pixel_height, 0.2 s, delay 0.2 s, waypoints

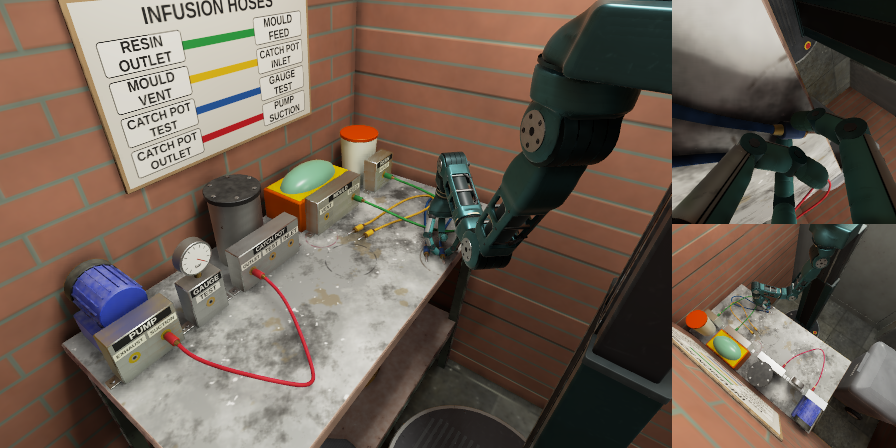R 296 695 862, -7 83 -55, -11 -56 -82, 26, tips 0 30 106, 15 8 150, -15 9 150. Base. Camera 705, 0 57 82, 100 0 0

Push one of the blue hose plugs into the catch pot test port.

R441250011500500500485i487493492m513493492 B500500500
